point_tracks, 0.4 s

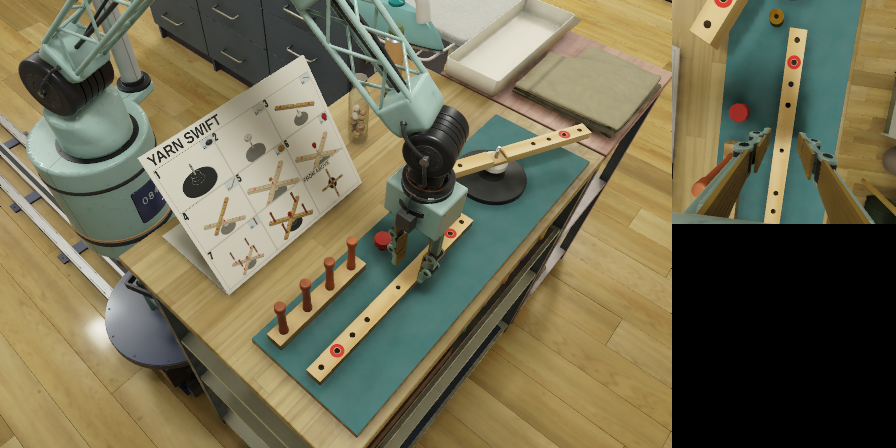R 157 79 1086, 0 61 79, 74 53 -42, 53. Base. Camera 995, 0 -62 -79
0: (417.9, 225.7, 0.991)
1: (396.9, 251.5, 1.101)
2: (425.1, 271.2, 1.071)
base: (0.000, 0.000, 0.000)

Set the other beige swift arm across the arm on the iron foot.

0: (417.9, 226.8, 0.994)
1: (397.0, 252.5, 1.104)
2: (425.1, 272.2, 1.074)
